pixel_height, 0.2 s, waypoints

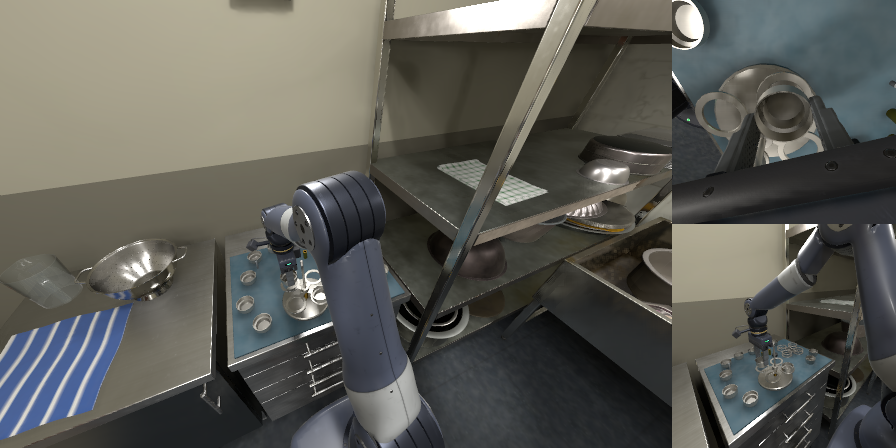R -150 567 468, 1 100 -1, -38 1 92, 52. Base. Camera 671, 0 61 79, 100 0 0

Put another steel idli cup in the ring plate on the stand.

R288277089500500500490 B500500500
